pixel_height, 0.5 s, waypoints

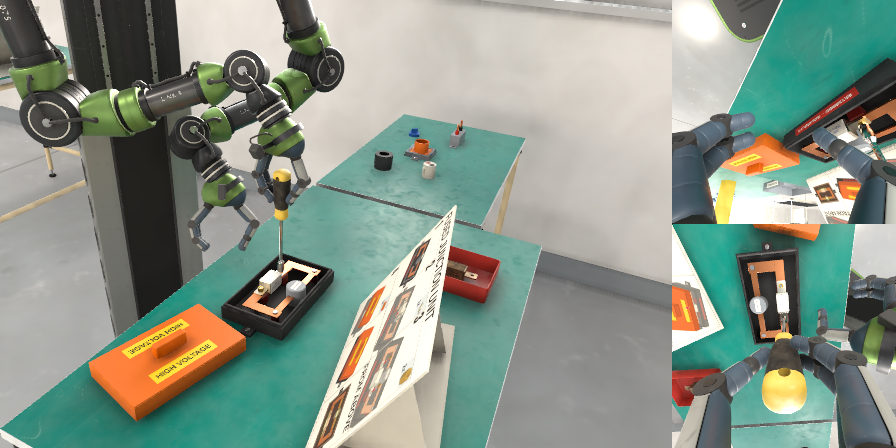R -80 466 930, 0 100 1, -90 -1 43, 21, tips 0 -21 145, 12 15 146, -12 20 145. L -200 606 950, 3 91 -41, 100 0 7, 59, tips 0 39 137, 12 -38 138, -12 -37 138. Base. Camera 685, 3 49 87, 100 -6 0

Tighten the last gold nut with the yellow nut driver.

R279193220500567500485t500528487i500481492m500478491 L223246080500500500499t500500500i500500500m500499500 B500500500
